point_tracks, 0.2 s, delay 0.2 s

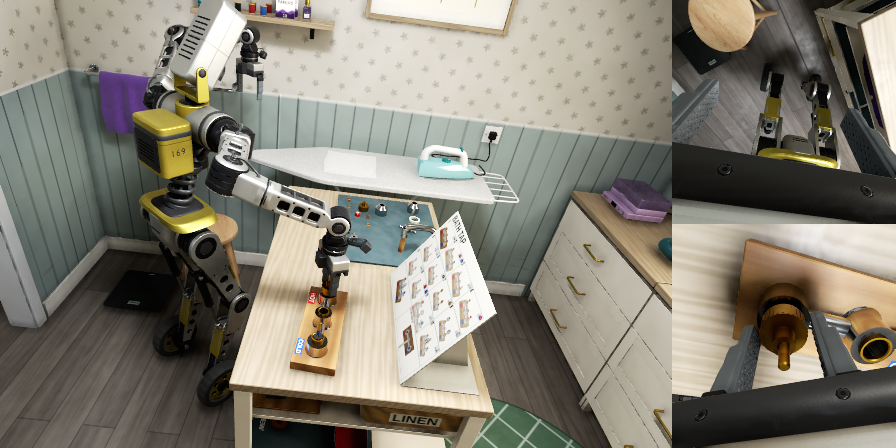R -18 168 1170, -11 84 53, 35 53 -77, 46. L -340 -517 1673, -11 84 53, 74 43 -52, 110. Base. Camera 852, 11 -84 -53
0: (333.3, 248.9, 1.107)
1: (324.4, 276.6, 1.196)
2: (332.5, 292.0, 1.145)
10: (248.7, 59.7, 1.609)
11: (259.2, 96.1, 1.639)
12: (238.4, 87.2, 1.707)
base: (0.000, 0.000, 0.000)

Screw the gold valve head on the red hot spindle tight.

0: (333.1, 248.8, 1.107)
1: (317.0, 280.9, 1.177)
2: (339.7, 287.5, 1.164)
